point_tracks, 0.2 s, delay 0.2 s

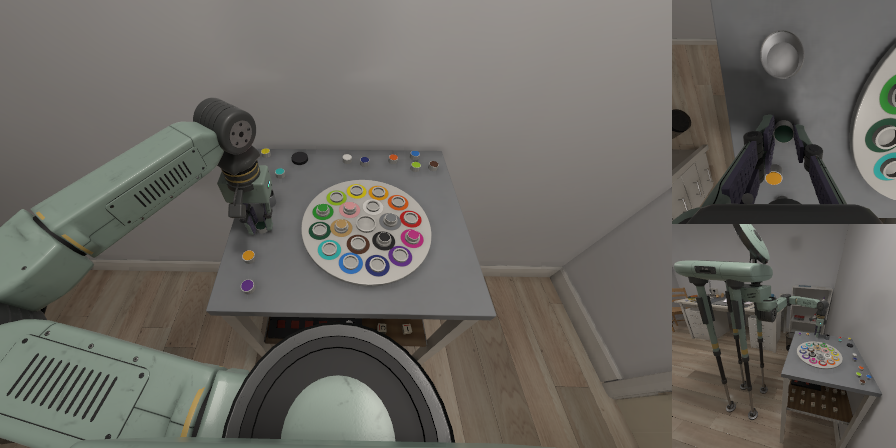R -171 -4 621, 0 60 80, 100 2 -1, 24. Base. Head 1 53. Camera 1325, 0 -60 -80
0: (245.6, 183.4, 0.525)
1: (249.6, 221.3, 0.622)
2: (269.1, 221.6, 0.621)
base: (0.000, 0.000, 0.000)
head: (0.016, 0.925)

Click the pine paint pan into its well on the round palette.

0: (265.2, 171.3, 0.497)
1: (271.8, 213.0, 0.593)
2: (281.1, 213.1, 0.593)
head: (0.014, 0.924)
